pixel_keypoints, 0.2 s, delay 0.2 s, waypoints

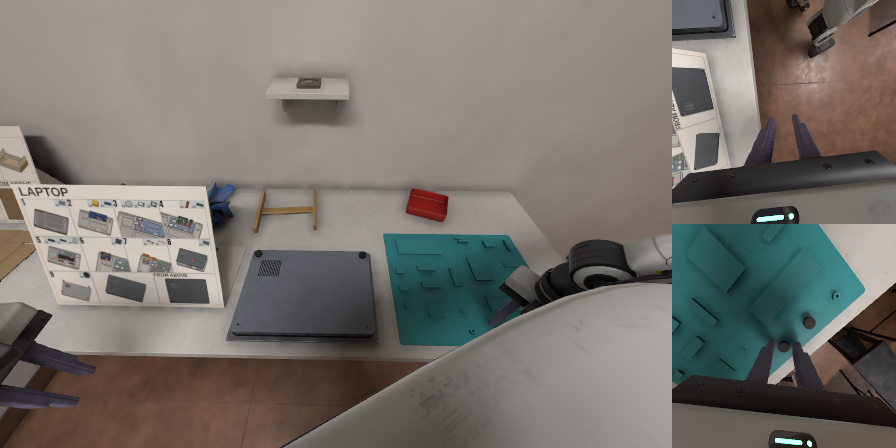R 379 237 521, 0 68 73, 58 60 -55, 33. L -423 260 374, 0 68 73, 8 73 -68, 31. Base. Head -24 47. Camera 1368, 0 -68 -73

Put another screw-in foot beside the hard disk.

R700622498658646489674666509 L160713501227768501249711501 B500500500
